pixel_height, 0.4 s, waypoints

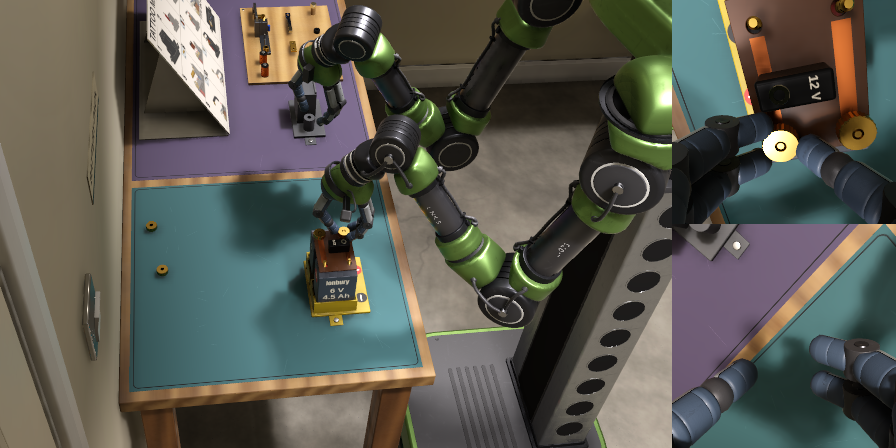R 31 1192 1357, -4 100 1, 82 4 -57, 30, tips 0 -24 146, 12 23 147, -12 23 146. L 89 1236 1090, 0 100 0, -99 0 14, 13, tips 0 16 145, 12 -15 146, -12 -14 146. Base. Camera 1365, 5 75 66, 100 -6 0

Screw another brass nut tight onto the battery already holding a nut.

R314110173500500500501t500500500i500500500m500500500 L342228129500418500500t500499500i500502499m500500501 B500500500
